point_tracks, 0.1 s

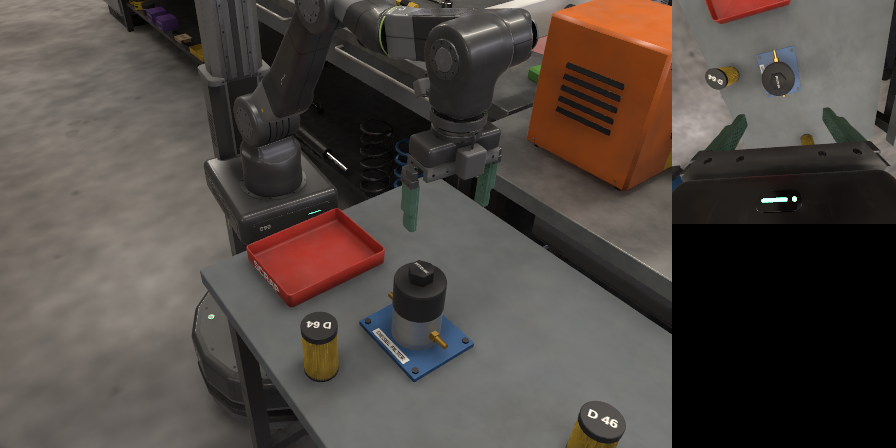R 154 -21 807, 2 78 62, 89 -29 34, 110. Base. Camera 1592, -2 -79 -62
0: (455.3, 131.0, 0.733)
1: (406.0, 221.2, 0.785)
2: (483.8, 194.5, 0.829)
base: (0.000, 0.000, 0.000)

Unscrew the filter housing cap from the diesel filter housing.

0: (454.5, 131.9, 0.734)
1: (404.0, 220.5, 0.789)
2: (484.5, 196.4, 0.829)
